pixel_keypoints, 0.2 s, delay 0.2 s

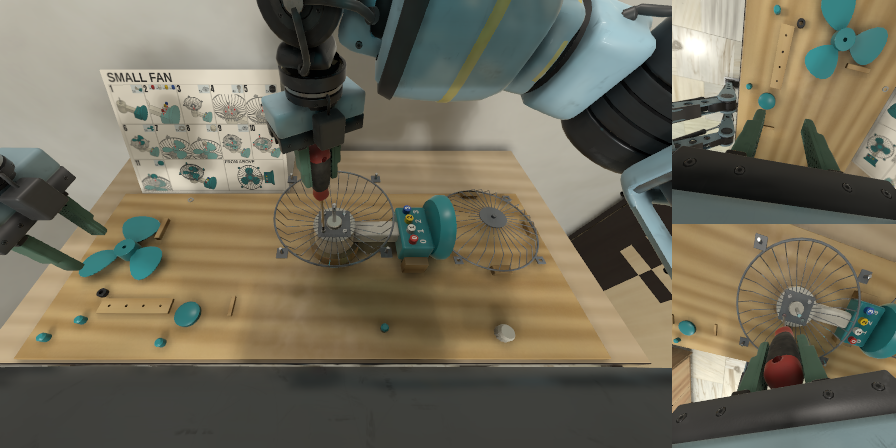R -25 -78 368, -1 57 82, 87 -40 28, 33. L -352 29 332, 0 58 81, 1 -81 58, 46. Base. Head 0 55. Camera 515, 0 -58 -82

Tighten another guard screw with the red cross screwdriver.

R477309508478423534489428480 L145436500
